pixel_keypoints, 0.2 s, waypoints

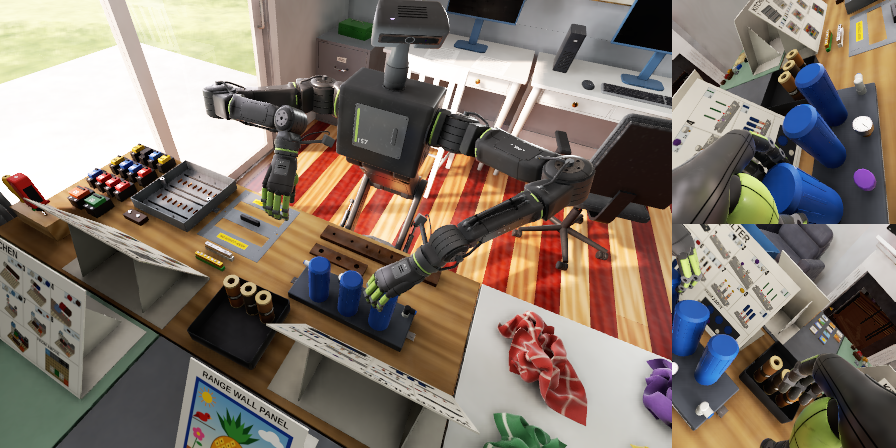R -129 -45 898, -6 69 72, -20 70 -69, 53, tips 15 13 124, 21 81 125, 4 80 125, -12 81 122, -28 83 109. L 125 177 842, -4 69 72, 98 -11 16, 51, tips 16 -14 125, 21 -80 125, 4 -81 125, -12 -74 122, -28 -76 109. Base. Camera 891, 5 -69 -72

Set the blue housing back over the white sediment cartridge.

R449420500455460503447490496t500500500m500501500r500500500l500500500 L557561498561606491538603506t499462489i499522495m501514496r500503499l500500500 B500500500
